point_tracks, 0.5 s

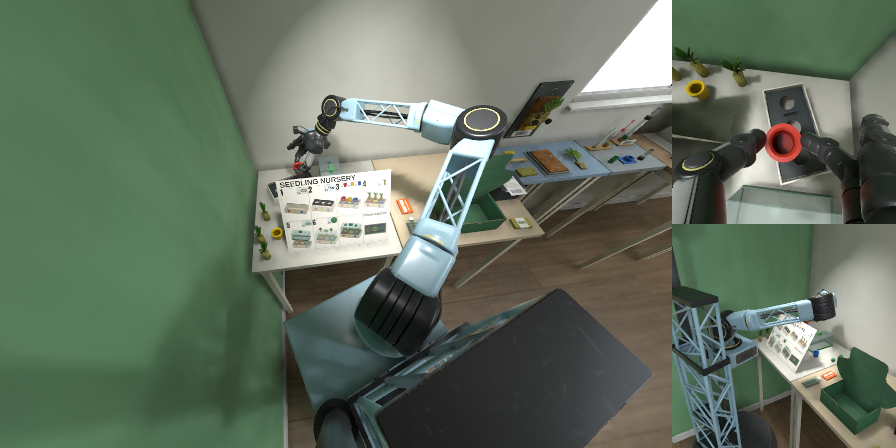R -160 -257 985, -58 56 59, -22 -81 55, 41, tips 0 -34 176, 30 102 174, 0 30 177, -30 94 177. Base. Camera 844, 0 -57 -82
0: (312.4, 141.6, 0.914)
1: (298.8, 167.9, 0.968)
2: (297.0, 158.5, 1.001)
3: (0.000, -0.034, 0.176)
4: (0.030, 0.102, 0.174)
5: (0.000, 0.030, 0.177)
6: (-0.030, 0.094, 0.177)
base: (0.000, 0.000, 0.000)

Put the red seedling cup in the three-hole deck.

0: (290.8, 155.7, 0.950)
1: (278.6, 179.0, 1.009)
2: (277.8, 171.8, 1.034)
3: (0.000, -0.021, 0.172)
4: (0.030, 0.109, 0.170)
5: (0.000, 0.010, 0.171)
